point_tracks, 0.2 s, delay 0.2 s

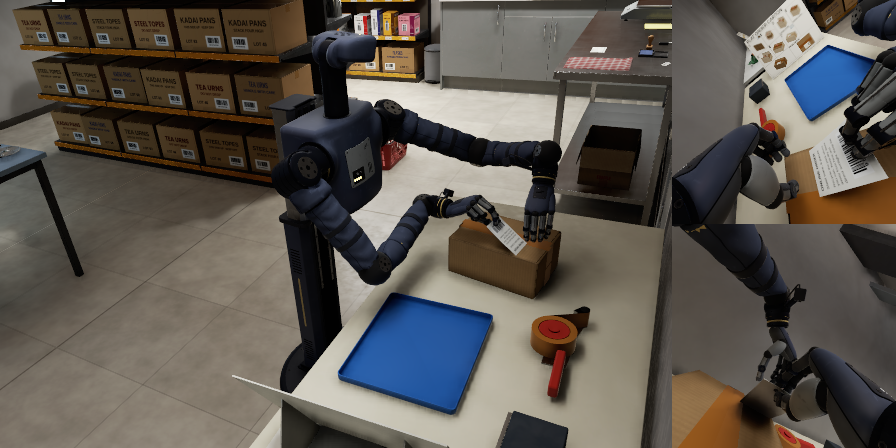R 458 -6 1622, 75 63 -22, 31 -62 -72, 0, tips 15 40 123, 23 51 124, 5 51 125, -10 42 56, -22 41 51. L 541 24 1561, 9 87 49, 40 -48 78, 35, tips 15 -22 124, 21 -72 125, 4 -72 125, -13 -73 122, -27 -74 109. Base. Camera 1786, -9 -87 -49
0: (460.4, 195.3, 1.648)
1: (491.8, 223.0, 1.629)
2: (495.3, 218.7, 1.615)
3: (0.015, 0.040, 0.123)
4: (0.023, 0.051, 0.124)
5: (0.005, 0.051, 0.125)
6: (-0.010, 0.042, 0.056)
7: (-0.022, 0.041, 0.051)
10: (533.5, 192.9, 1.502)
11: (531.2, 226.7, 1.582)
12: (528.5, 236.5, 1.539)
13: (0.015, -0.022, 0.124)
14: (0.021, -0.072, 0.125)
15: (0.004, -0.072, 0.125)
16: (-0.013, -0.073, 0.122)
17: (-0.027, -0.074, 0.109)
base: (0.000, 0.000, 0.000)

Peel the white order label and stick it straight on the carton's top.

0: (454.9, 202.1, 1.672)
1: (485.7, 229.5, 1.653)
2: (489.1, 225.3, 1.639)
3: (0.016, 0.049, 0.120)
4: (0.022, 0.046, 0.122)
5: (0.006, 0.047, 0.122)
6: (-0.011, 0.042, 0.056)
7: (-0.021, 0.040, 0.052)
10: (520.3, 199.4, 1.536)
11: (518.6, 232.1, 1.617)
12: (515.7, 241.9, 1.573)
13: (0.015, -0.022, 0.125)
15: (0.004, -0.072, 0.126)
17: (-0.027, -0.075, 0.109)
